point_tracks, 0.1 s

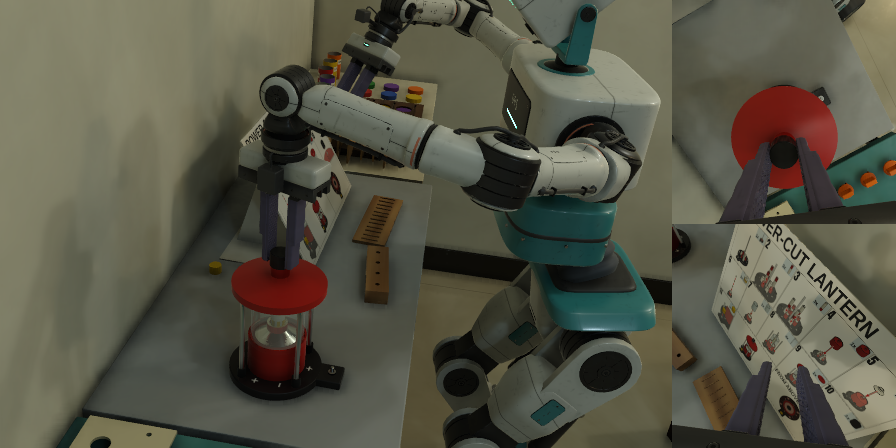R 5 -244 1655, -49 86 12, -58 -43 69, 30. L -84 47 1150, -7 87 48, 85 30 -42, 30. Base. Camera 819, 7 -88 -48
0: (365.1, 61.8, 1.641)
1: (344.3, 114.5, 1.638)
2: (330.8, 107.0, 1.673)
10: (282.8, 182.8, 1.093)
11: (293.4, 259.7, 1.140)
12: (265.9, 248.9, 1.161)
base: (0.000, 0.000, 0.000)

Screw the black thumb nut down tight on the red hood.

0: (364.7, 61.8, 1.641)
1: (344.0, 114.6, 1.637)
2: (330.5, 107.1, 1.672)
10: (282.8, 186.2, 1.094)
11: (285.1, 259.6, 1.148)
12: (274.4, 255.2, 1.156)
